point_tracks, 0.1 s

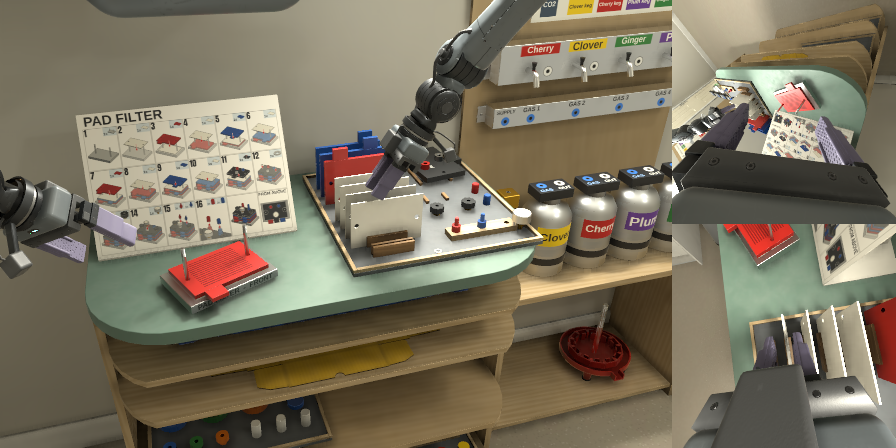R 82 -72 1275, -54 78 31, -28 -51 81, 26. L -340 28 924, 50 38 78, -86 25 44, 94. Base. Camera 735, -1 -86 -51
0: (410.4, 137.7, 1.237)
1: (379.7, 192.6, 1.256)
2: (372.2, 181.9, 1.294)
10: (27.7, 209.4, 0.831)
11: (73.3, 251.5, 0.949)
12: (128.8, 232.7, 0.899)
base: (0.000, 0.000, 0.000)

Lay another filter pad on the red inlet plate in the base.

0: (413.5, 137.7, 1.246)
1: (383.6, 192.7, 1.263)
2: (376.0, 182.6, 1.301)
10: (27.4, 209.5, 0.830)
11: (73.0, 251.7, 0.948)
12: (128.6, 232.9, 0.899)
